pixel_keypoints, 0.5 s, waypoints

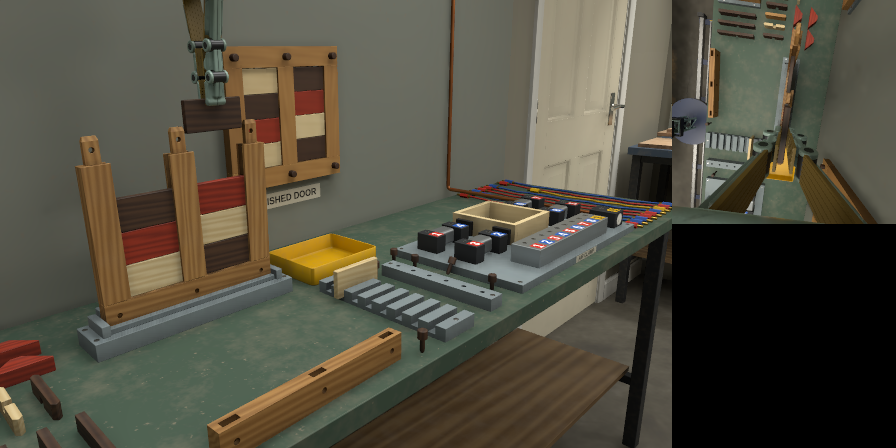R -211 -224 943, 3 96 28, -68 -18 71, 11. Base. Camera 412, -3 -96 -28

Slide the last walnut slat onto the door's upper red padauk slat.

R371230513380340517374339509 B500499500
